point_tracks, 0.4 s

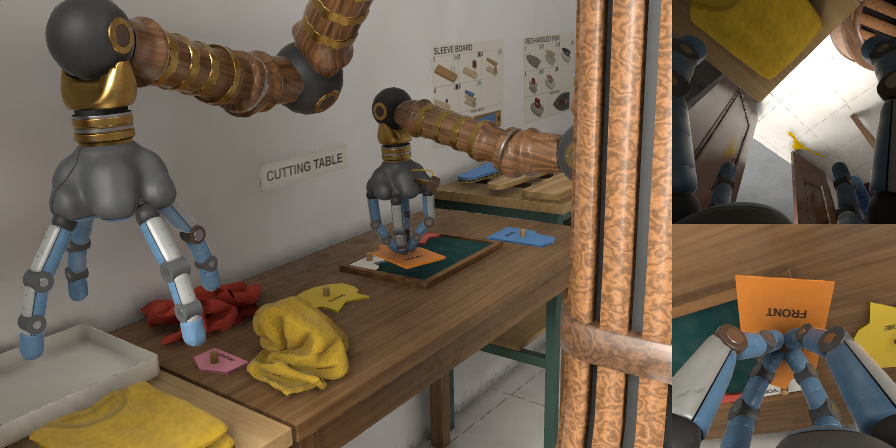R 141 42 1476, 10 96 27, -97 4 22, 8, tips 0 -14 178, 14 -1 179, 0 14 178, -13 -1 179. L -223 90 768, 6 96 26, 66 -23 72, 195, tips 0 110 179, 110 0 179, 0 -110 179, -110 0 179. Base. Camera 514, -6 -96 -26
0: (398.2, 187.0, 1.444)
1: (409.5, 242.8, 1.473)
2: (396.1, 243.2, 1.479)
3: (0.000, -0.014, 0.178)
4: (0.014, -0.001, 0.179)
5: (0.000, 0.014, 0.178)
6: (-0.013, -0.001, 0.179)
10: (113.4, 197.9, 0.737)
11: (207.5, 277.1, 0.845)
12: (33.3, 340.9, 0.691)
13: (0.000, 0.110, 0.179)
14: (0.110, 0.000, 0.179)
15: (0.000, -0.110, 0.179)
16: (-0.110, 0.000, 0.179)
base: (0.000, 0.000, 0.000)

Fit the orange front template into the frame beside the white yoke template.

0: (401.5, 187.9, 1.476)
1: (410.2, 242.0, 1.510)
2: (400.9, 243.0, 1.510)
3: (0.000, -0.001, 0.170)
4: (-0.007, 0.000, 0.166)
5: (0.000, -0.004, 0.167)
6: (0.008, -0.001, 0.166)
10: (113.5, 197.8, 0.737)
11: (207.5, 277.0, 0.845)
12: (33.4, 340.7, 0.691)
